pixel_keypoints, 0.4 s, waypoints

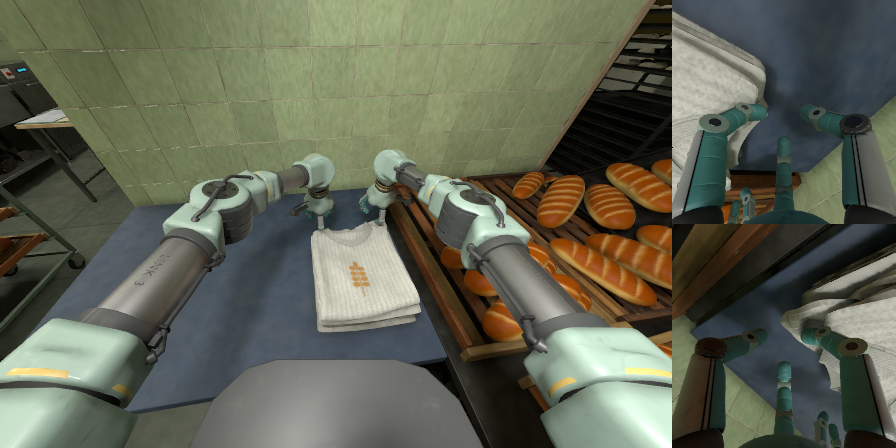R 143 -39 815, -4 52 85, -78 51 -35, 45, tips 0 -30 146, 26 15 147, -26 16 146. L -58 -17 792, -4 53 85, -93 -33 16, 45, tips 0 30 147, 27 -16 146, -26 -15 147. Base. Head 0 42. Camera 620, 0 -74 -67

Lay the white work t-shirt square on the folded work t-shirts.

R548430441546459450533472449t500499500i500500500m500500500 L481439438473469448491479448t500500500i500500500m500500500 B500500500
